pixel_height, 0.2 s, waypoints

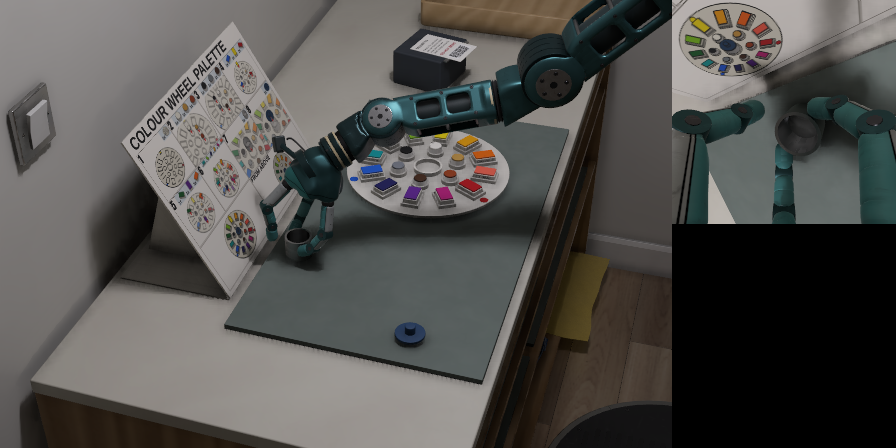R -101 1072 1458, -39 91 -11, 88 41 26, 46, tips 0 -29 152, 29 17 153, -28 16 152. Base. Camera 1121, -1 58 81, 100 3 0

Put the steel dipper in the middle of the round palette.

R289235049500499500480t500503499i493496498m507496497 B501500500
